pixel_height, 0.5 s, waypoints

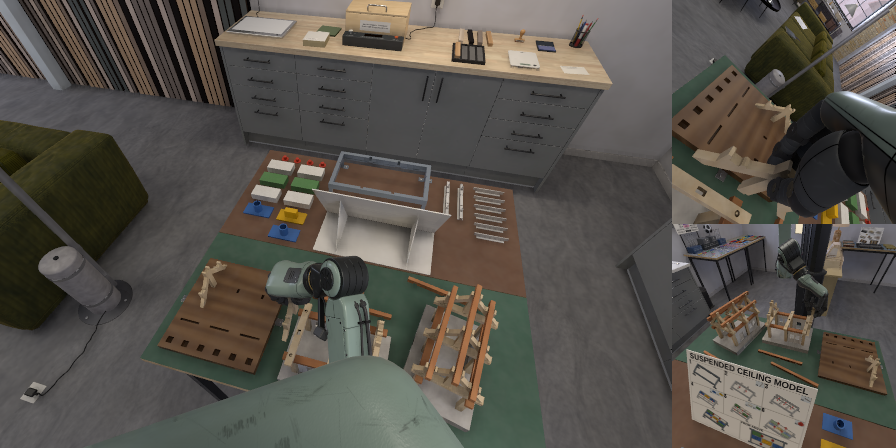R -106 723 376, 1 97 23, -95 -6 31, 7, tips 19 42 148, 31 67 150, 8 69 150, -13 52 68. Base. Head 72 50. Camera 948, 0 76 65, 100 0 0

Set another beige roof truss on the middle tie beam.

R330318239497499498493t502515495i497492497m500493497r500499500 B500500500 E499500
